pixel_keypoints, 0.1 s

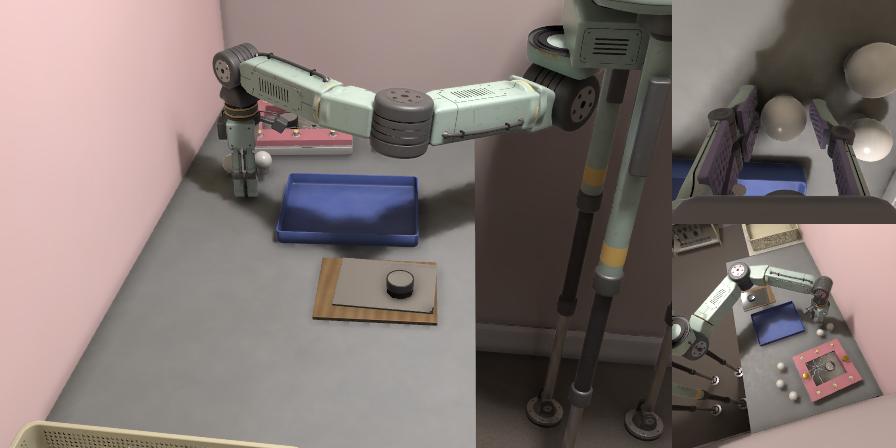R -176 -87 1595, 1 82 57, 2 -57 82, 48. Base. Camera 860, -2 -82 -57

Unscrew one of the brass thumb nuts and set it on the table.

R407353500409448498413418501 B500500500
